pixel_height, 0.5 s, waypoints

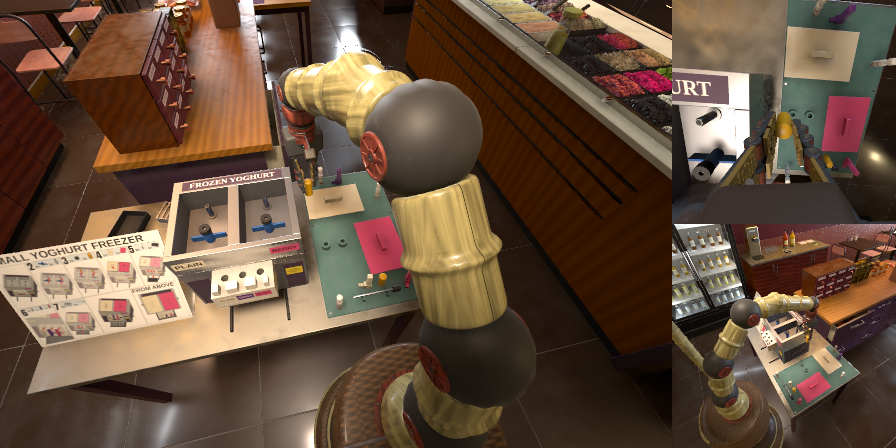R -80 606 582, 0 100 0, 95 0 32, 21. Base. Camera 887, 0 81 58, 100 0 0

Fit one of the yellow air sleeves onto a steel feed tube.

R275163367499468500479 B500500500
